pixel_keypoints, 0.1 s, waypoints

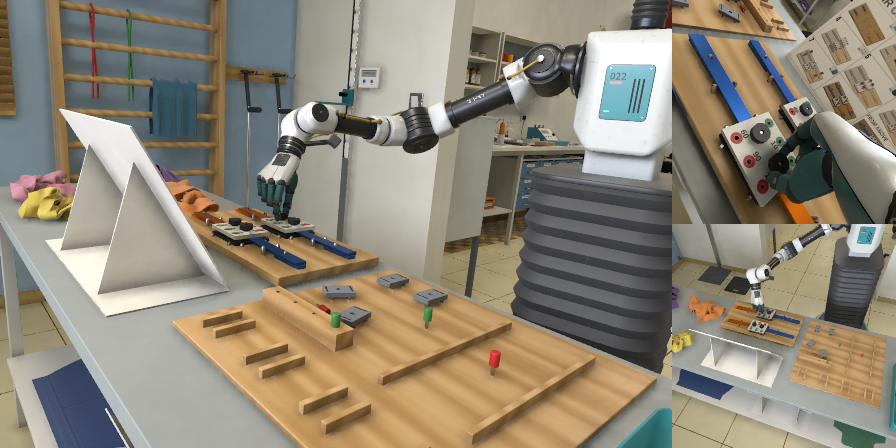R -125 -24 1131, -7 97 24, -36 20 -91, 10, tips 16 31 124, 16 65 125, 6 45 70, -10 42 62, -22 40 56. Base. Camera 315, 7 -97 -24

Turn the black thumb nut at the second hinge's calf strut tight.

R447405500449480503442485497t501496500i498504500m500500499r500500500l501500499 B500500500
